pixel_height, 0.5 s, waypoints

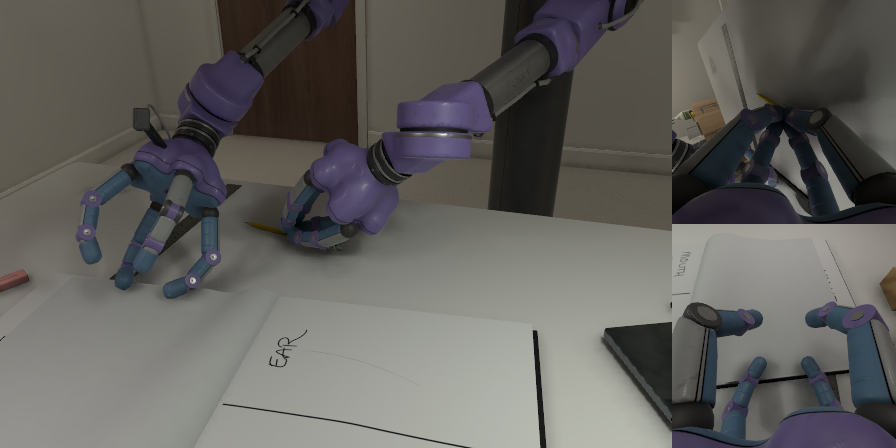R -258 376 623, -29 54 -79, -53 60 60, 79, tips 0 -50 179, 50 0 179, 0 49 179, -50 0 178. L -70 406 779, -66 65 39, 75 54 37, 1, tips 0 9 180, 11 -1 182, 0 -11 183, -11 -1 181. Camera 430, -2 46 89, 100 4 0

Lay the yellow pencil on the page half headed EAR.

R138271046500500500516t500500500i500500500m497515503r493502502 L365246021500500500499t500495497i490501494m500512495r508501496
